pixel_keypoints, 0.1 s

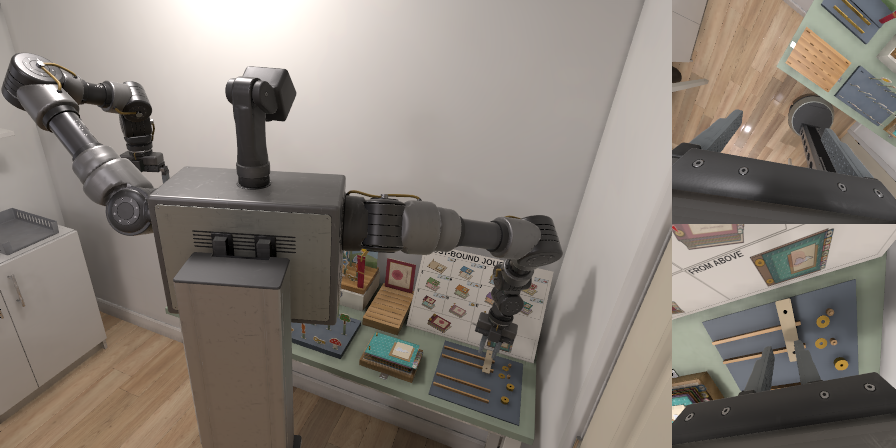R 474 398 1322, -10 87 48, 89 29 -35, 29. L -571 -98 1286, -3 89 45, 100 6 -6, 110. Base. Camera 1797, 3 -89 -45

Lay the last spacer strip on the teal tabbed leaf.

R660642506645684504660692503 L306394500 B500500500
